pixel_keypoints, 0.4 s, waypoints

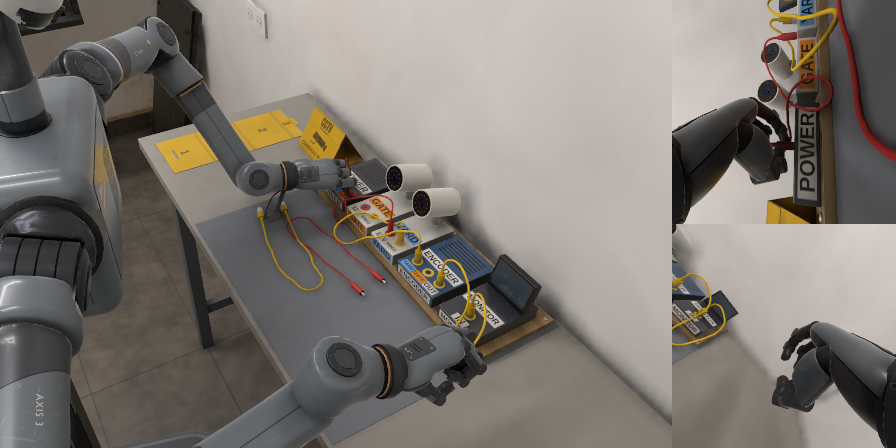R 171 210 859, 58 60 55, 68 -73 9, 13, tips 17 26 108, 26 66 109, 6 44 75, -13 40 67. L 22 -106 1452, 54 -11 83, -83 5 55, 0, tips 11 -39 107, 25 -55 111, 6 -45 63, -14 -43 56. Base. Camera 927, 1 -76 -65

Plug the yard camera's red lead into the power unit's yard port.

R579660501614743500632712501t500500500i500501500m500499499r500500501 L479433501504430501511429502t510479486i498526479m500500500r500501500 B500500500
